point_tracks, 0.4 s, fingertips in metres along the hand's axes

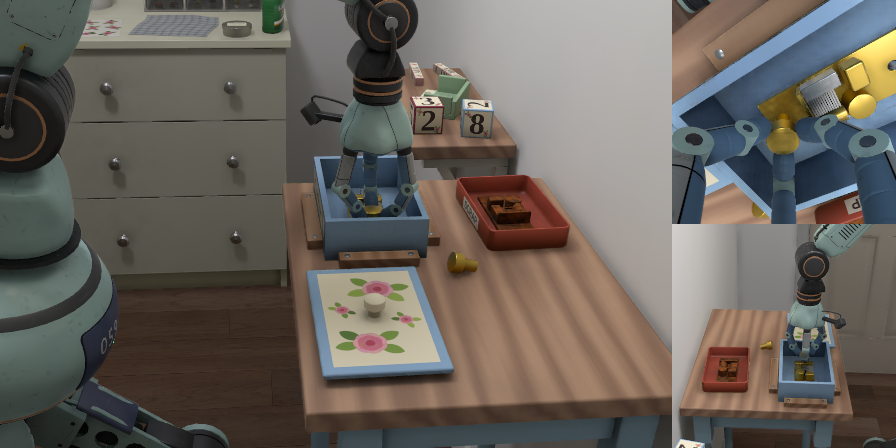R 48 -20 1096, -2 89 46, 82 -25 51, 21, tips 0 -19 146, 15 10 146, -16 9 146. Base. Camera 541, 2 -88 -47
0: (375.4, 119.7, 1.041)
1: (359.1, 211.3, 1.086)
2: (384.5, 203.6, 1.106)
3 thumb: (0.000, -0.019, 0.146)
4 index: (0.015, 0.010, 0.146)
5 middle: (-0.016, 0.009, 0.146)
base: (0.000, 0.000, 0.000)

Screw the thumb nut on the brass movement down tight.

0: (374.2, 119.6, 1.040)
1: (357.1, 212.6, 1.082)
2: (384.7, 201.8, 1.110)
3 thumb: (0.000, -0.023, 0.146)
4 index: (0.019, 0.011, 0.146)
5 middle: (-0.018, 0.010, 0.146)
